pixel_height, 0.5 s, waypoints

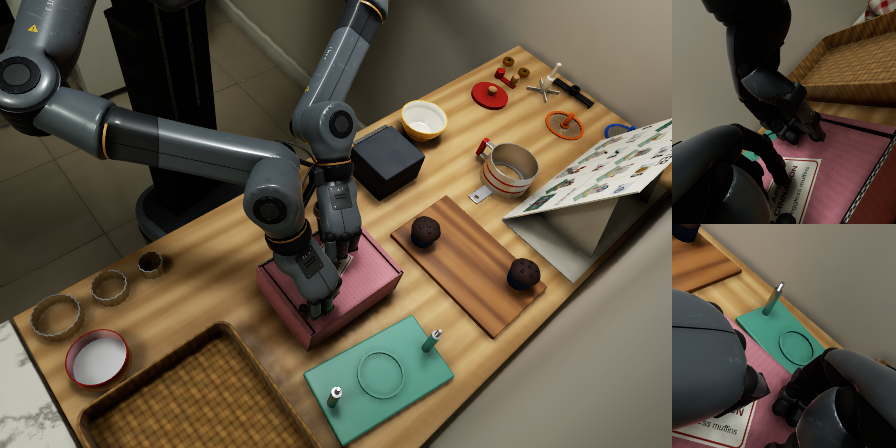R 51 724 363, -10 98 17, 71 19 -68, 25, tips 17 26 124, 25 68 125, 6 67 125, -14 68 121. L 83 733 440, 3 99 -13, -29 13 95, 13, tips 17 -26 107, 26 -67 109, 6 -44 75, -13 -40 67. Base. Camera 819, 11 82 56, 99 -13 0

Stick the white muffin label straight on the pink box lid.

R307287085502500501505t500500500i500503500m500509502r500501500 L327250086500500500499t500500500i500500500m500500500r500500500 B500500500
